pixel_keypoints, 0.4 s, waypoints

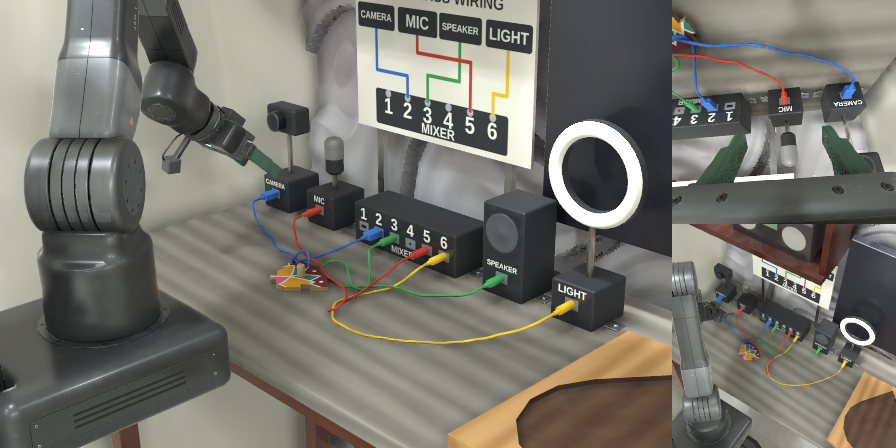R -135 -103 1719, 58 44 69, -65 -26 72, 80. Base. Camera 679, -3 -93 -36

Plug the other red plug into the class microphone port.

done
